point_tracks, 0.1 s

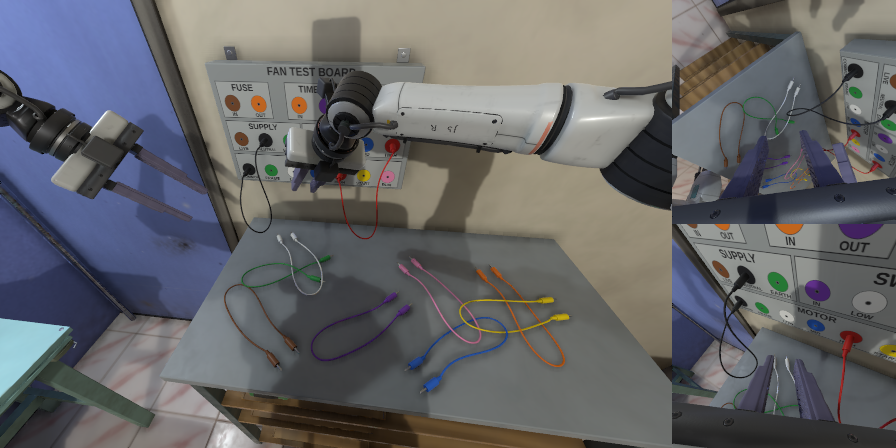R -70 -86 542, -37 24 90, 93 4 37, 31. L -277 -41 470, 60 45 66, 35 -89 29, 49. Base. Head 0 40. Camera 504, 0 -77 -64
0: (320.5, 158.0, 0.434)
1: (292.2, 182.9, 0.533)
2: (314.6, 185.2, 0.552)
10: (116.2, 163.1, 0.390)
11: (199.8, 186.2, 0.480)
12: (181.2, 217.2, 0.460)
base: (0.000, 0.000, 0.000)
head: (0.000, 0.698)

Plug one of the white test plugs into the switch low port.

0: (318.4, 186.4, 0.465)
1: (292.9, 206.2, 0.564)
2: (313.8, 203.9, 0.584)
10: (119.7, 166.7, 0.393)
11: (201.5, 193.8, 0.478)
12: (182.2, 223.4, 0.445)
